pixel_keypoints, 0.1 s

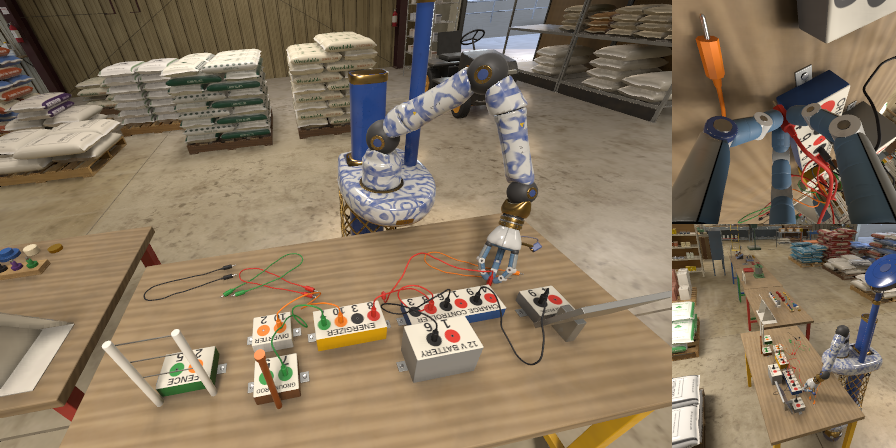R 446 152 864, -26 96 15, -52 -1 -85, 8, tips 0 -10 145, 12 4 146, -12 3 145. Base. Camera 714, -6 -80 -60

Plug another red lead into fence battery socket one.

R665523505653581500652583509t501502499i488495493m512497494 B500500500
